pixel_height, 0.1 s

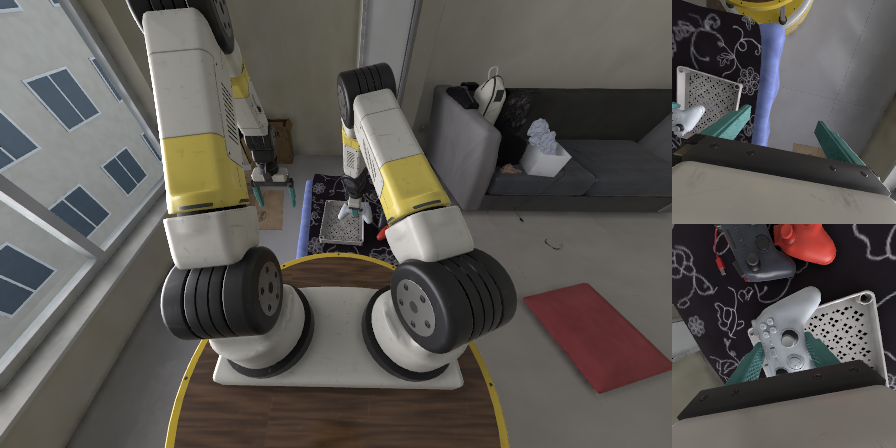R 98 721 742, 12 94 33, -19 35 -92, 67. L -221 580 626, 0 100 0, -100 0 2, 110. Camera 840, 0 75 67, 100 0 0

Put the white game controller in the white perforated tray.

R350201119496491504490 L277202260
